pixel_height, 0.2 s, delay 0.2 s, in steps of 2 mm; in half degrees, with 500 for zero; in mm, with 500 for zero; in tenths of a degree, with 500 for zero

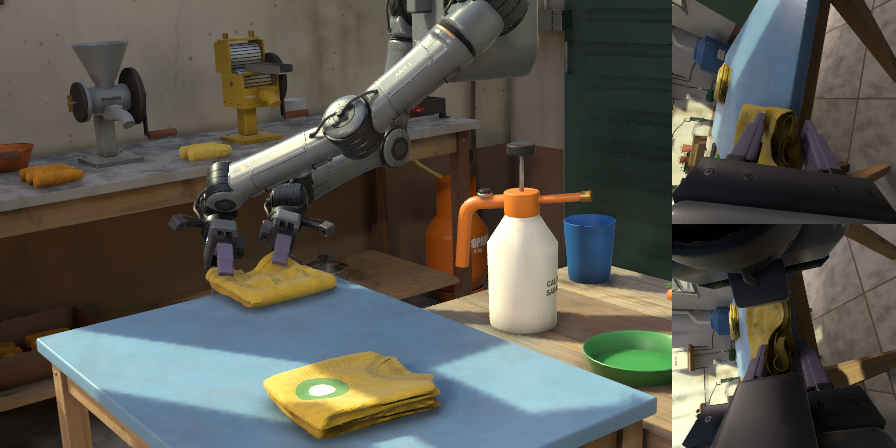R -144 543 1844, -10 43 -90, -30 85 44, 40. L -241 542 1779, 10 48 -87, -30 85 44, 48. Base. Camera 1337, -1 24 97, 100 6 0

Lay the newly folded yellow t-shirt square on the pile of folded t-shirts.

R275264401500500500489 L221276401500500500481 B500500500
